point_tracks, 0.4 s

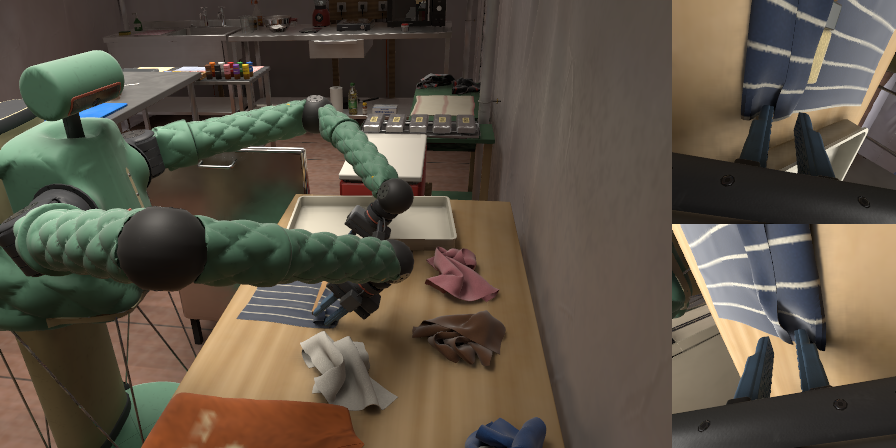R -26 199 1187, -66 59 46, 72 66 19, 22. L 28 72 1434, -57 67 48, -80 -58 -13, 22. Base. Camera 746, -4 -89 -46
0: (361.0, 284.2, 1.133)
1: (316.2, 308.0, 1.183)
2: (330.3, 320.3, 1.191)
10: (372.9, 219.6, 1.376)
11: (339.0, 245.6, 1.431)
12: (351.9, 254.9, 1.437)
base: (0.000, 0.000, 0.000)

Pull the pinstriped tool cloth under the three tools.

0: (356.6, 283.9, 1.135)
1: (312.1, 307.6, 1.185)
2: (326.2, 319.8, 1.193)
10: (369.9, 219.3, 1.377)
11: (336.2, 245.4, 1.432)
12: (349.0, 254.6, 1.437)
